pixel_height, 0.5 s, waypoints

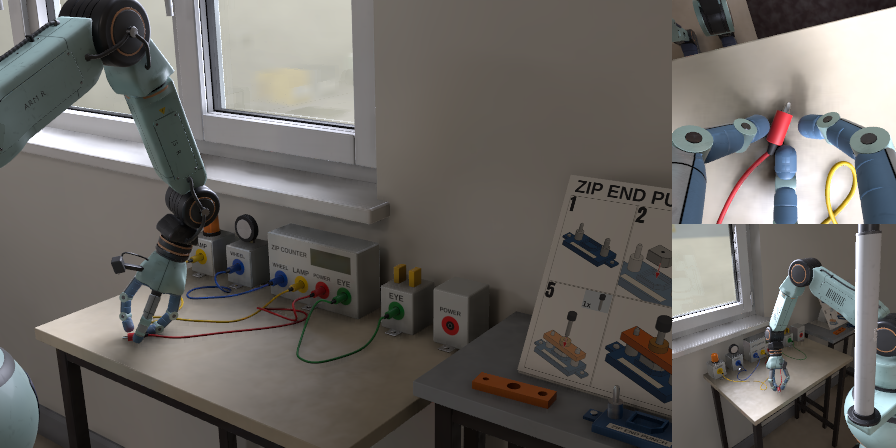R -367 639 1426, -43 90 -10, -12 6 99, 22, tips 0 -22 146, 19 11 146, -11 8 142. Base. Camera 653, -1 30 95, 100 3 0

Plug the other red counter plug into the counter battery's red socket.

R139335005499500500495t500503501i492495500m494501505 B500500500
